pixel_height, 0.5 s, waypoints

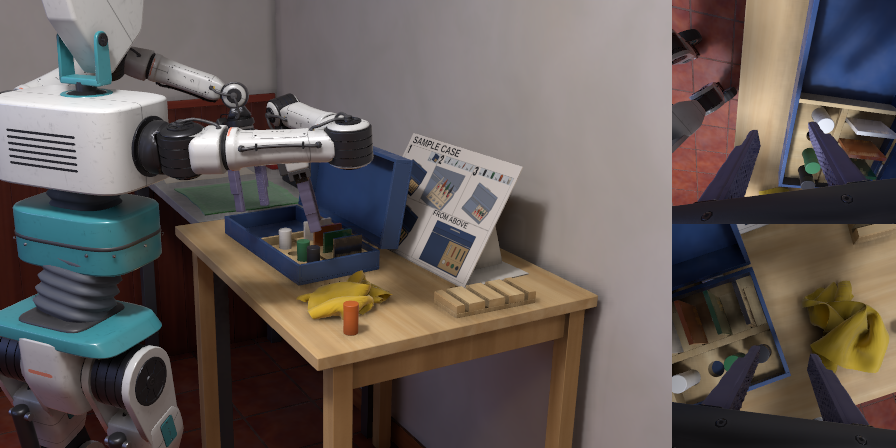R -46 595 1872, 25 97 1, 3 0 -100, 64. L -198 596 2012, 14 98 -13, 69 0 72, 64. Base. Camera 744, 0 31 95, 100 0 0

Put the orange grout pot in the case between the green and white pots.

R314221148499501500500 L252203148499501500500 B436498531
